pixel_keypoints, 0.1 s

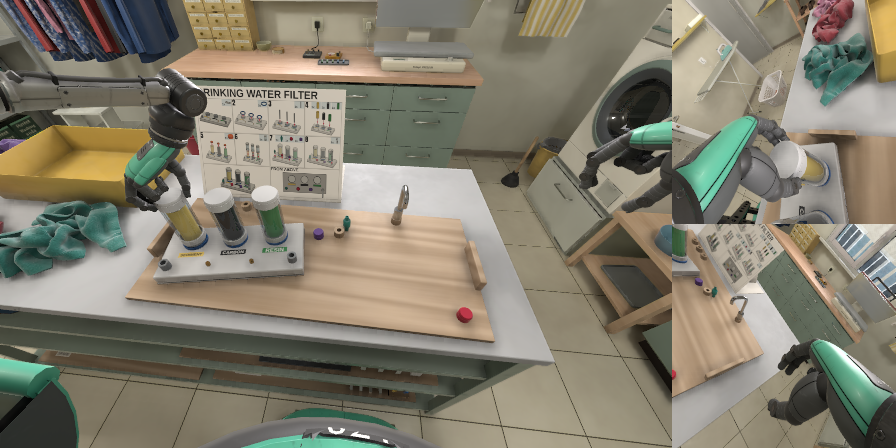R 429 -51 401, 0 66 75, -39 -69 61, 44, tips 15 17 124, 24 76 125, 7 76 126, -10 40 66, -21 39 60. L -352 -55 540, 0 67 74, 86 -38 34, 50, tips 16 -14 124, 24 -79 125, 6 -79 125, -10 -41 58, -21 -40 53. Base. Head 7 45. Camera 1394, -1 -68 -74

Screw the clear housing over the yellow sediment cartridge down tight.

R849339500796472496750431503t500499500m500500500r500500500l500499500 L301384501348457484320463518t501483497i499509499m500509498r500500499l500499498 B500500500
